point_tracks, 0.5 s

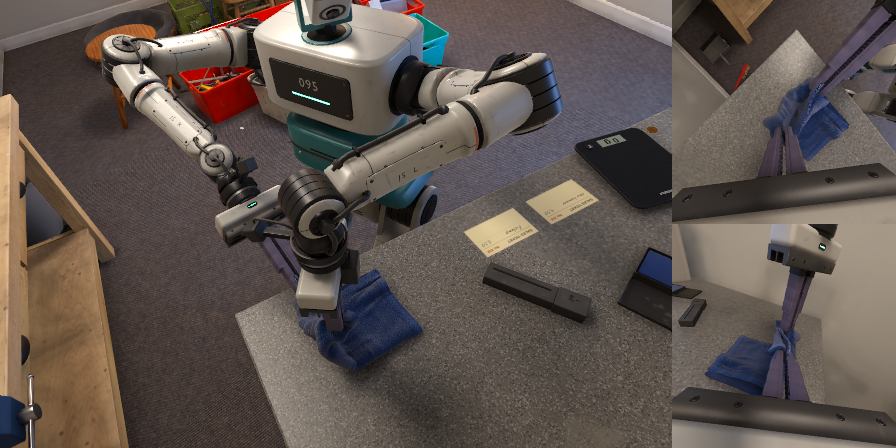R -62 97 759, 57 79 -22, -79 46 -41, 5. L -1 146 691, 10 65 75, 13 -76 64, 6. Camera 741, -11 -65 -75
0: (260.1, 224.2, 0.784)
1: (304.2, 276.9, 0.764)
2: (292.0, 284.4, 0.753)
10: (325.3, 273.6, 0.601)
11: (335.4, 310.3, 0.699)
12: (333.3, 325.4, 0.683)

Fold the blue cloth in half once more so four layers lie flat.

0: (303.2, 211.1, 0.818)
1: (337.8, 267.2, 0.792)
2: (329.3, 270.2, 0.779)
10: (364.6, 263.8, 0.624)
11: (369.6, 302.0, 0.721)
12: (368.2, 313.0, 0.709)
